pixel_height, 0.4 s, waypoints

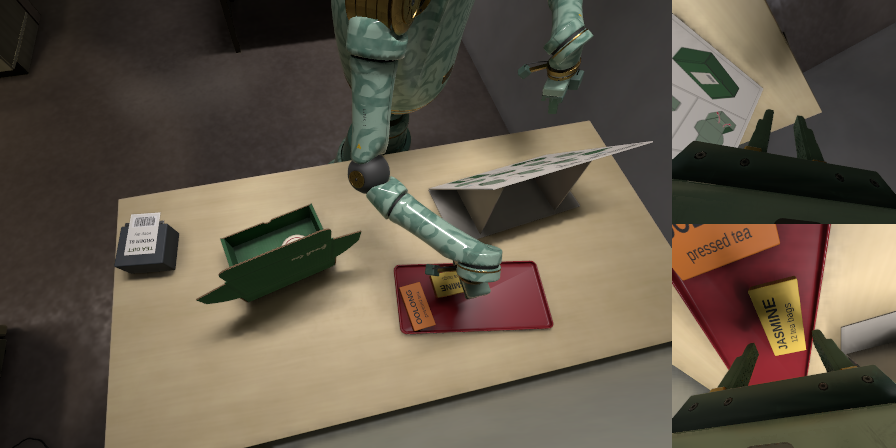R 341 790 179, 25 97 6, -21 -1 98, 76. L 640 687 658, 46 89 -4, 49 -21 85, 30. Base. Camera 853, 2 92 38, 100 -2 0

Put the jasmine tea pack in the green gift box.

R453281021499501500494 L555103166500500500499 B500500500
